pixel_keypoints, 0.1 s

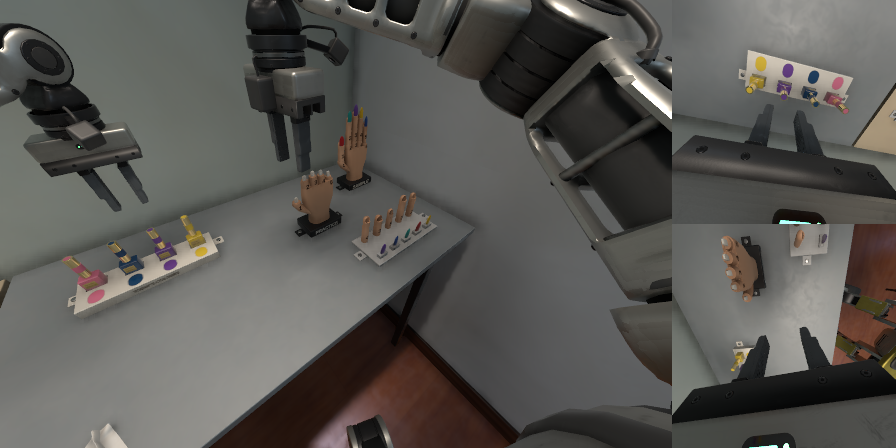R -70 -106 360, 0 76 65, 72 45 -53, 44. L -378 -45 408, 0 76 65, -79 40 -47, 30. Base. Head -16 41. Camera 401, 0 -76 -65

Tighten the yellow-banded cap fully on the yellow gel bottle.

R444265499 L261364534292472515318452540 E500500
